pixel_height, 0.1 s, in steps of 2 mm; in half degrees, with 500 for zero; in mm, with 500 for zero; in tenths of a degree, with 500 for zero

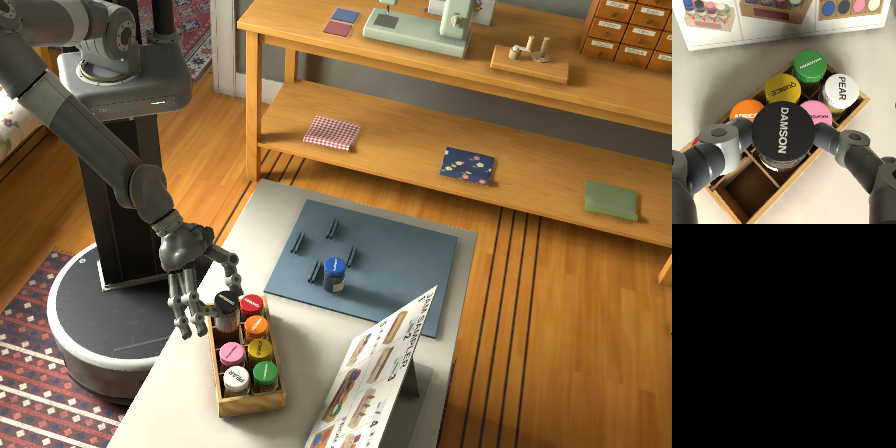R -136 1129 941, 60 70 -39, -55 0 -84, 44, tips 0 -35 175, 30 95 177, 0 32 178, -30 95 176. Base. Camera 2087, 6 69 72, 100 -8 0

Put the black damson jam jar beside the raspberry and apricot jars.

R222303471500500500486t500514496i500501499m500478493r500500500
